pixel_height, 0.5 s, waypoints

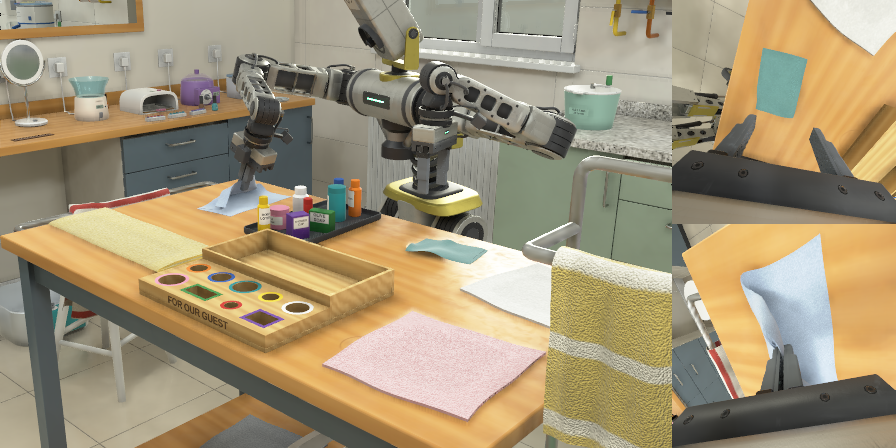R -223 505 1872, -30 92 26, 70 40 -59, 2. L 198 407 1531, -1 100 0, -53 0 -84, 75. Base. Camera 553, 0 31 95, 100 -1 0

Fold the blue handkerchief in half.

R244191028503500504503 L432182146 B500500500
